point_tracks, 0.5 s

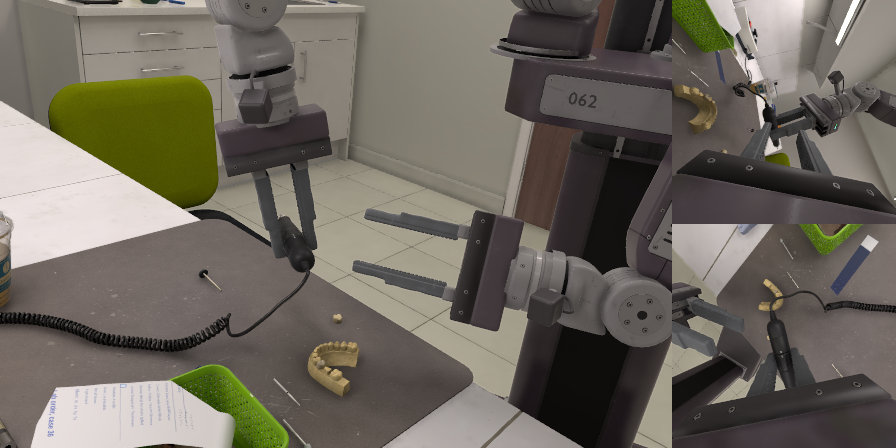R -48 19 656, 15 91 40, -96 23 -17, 25. L 37 19 611, -95 -23 20, 23 -97 0, 44. Camera 393, 7 -91 -42
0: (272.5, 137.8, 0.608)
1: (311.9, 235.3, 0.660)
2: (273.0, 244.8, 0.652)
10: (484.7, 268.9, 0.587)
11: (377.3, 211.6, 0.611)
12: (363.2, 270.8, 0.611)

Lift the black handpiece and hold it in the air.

0: (261.5, 115.4, 0.598)
1: (298.3, 211.6, 0.659)
2: (285.5, 220.0, 0.648)
10: (452.9, 255.2, 0.593)
11: (348.0, 199.1, 0.618)
12: (334.0, 257.6, 0.618)
